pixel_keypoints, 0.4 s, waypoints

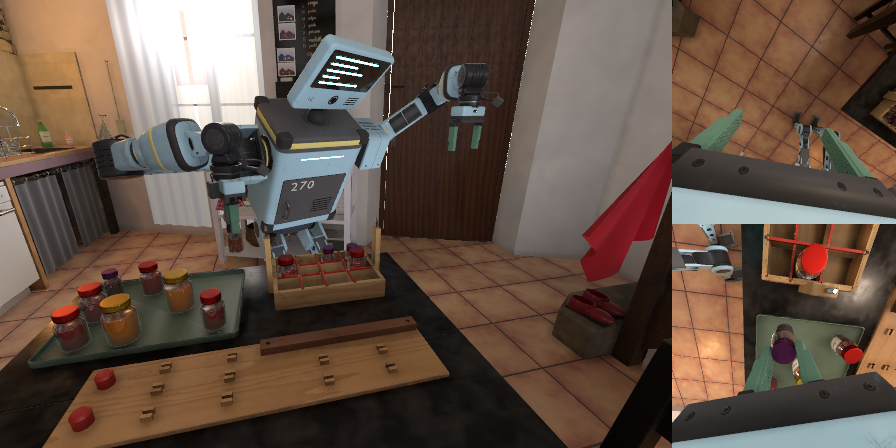R -254 4 745, -1 94 34, 54 29 -79, 31. L 420 -257 993, 1 94 33, -84 19 -51, 110. Base. Camera 1172, -1 -94 -33

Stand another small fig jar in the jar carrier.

R457436585456501561462504600 L631324500
